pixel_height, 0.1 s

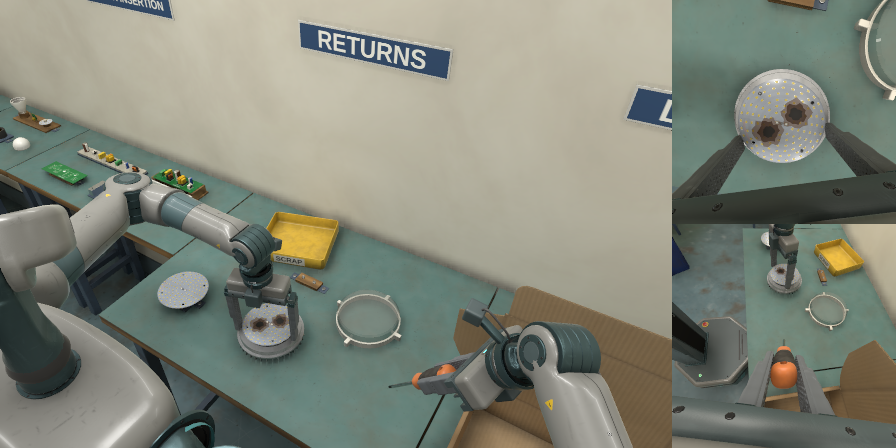R 151 696 461, -39 82 42, 74 0 68, 32. L -173 917 743, 0 100 0, 97 0 -23, 126. Base. Camera 968, -1 63 78, 100 1 0

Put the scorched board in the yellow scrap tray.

R434377272500500500468 L265326058500500500495 B500500500
